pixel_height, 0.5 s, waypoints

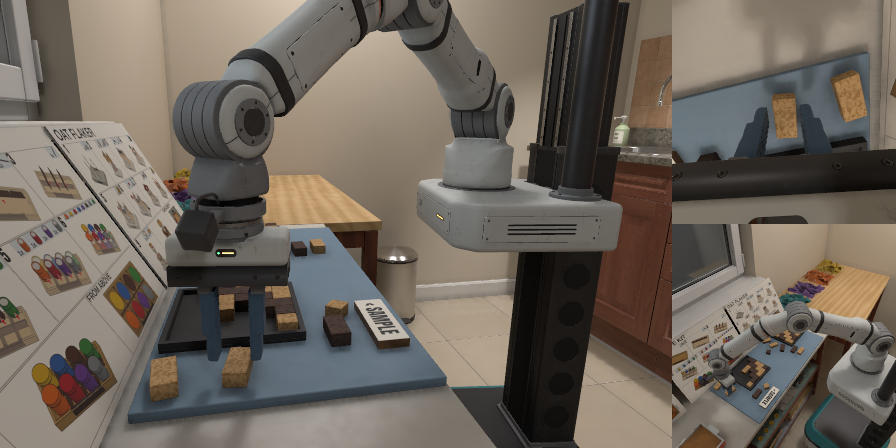R -101 226 405, 0 100 0, -100 0 -5, 31. Camera 278, 0 23 97, 100 -1 0

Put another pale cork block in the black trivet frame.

R234361034500500500500
